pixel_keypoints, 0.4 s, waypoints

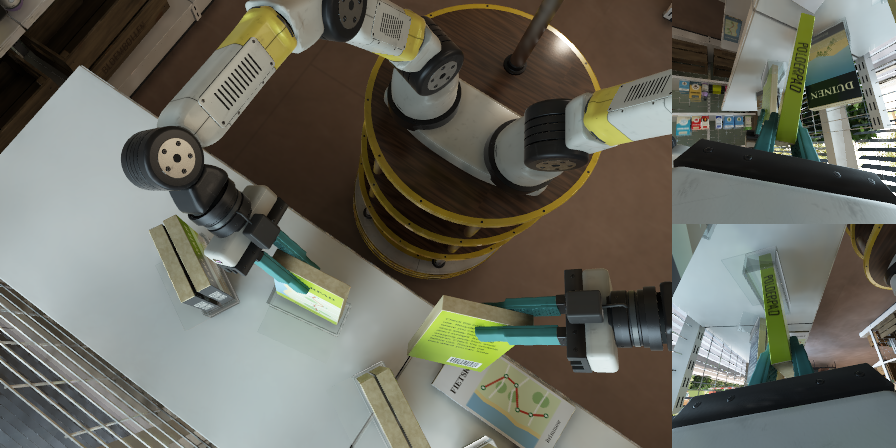R -46 75 783, 59 57 57, 46 -82 34, 21. L 192 124 696, -86 11 49, -19 83 -52, 21. Camera 939, -1 -24 -97

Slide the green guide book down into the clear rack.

R397540488455611497462593486 L752642500649656507649635491
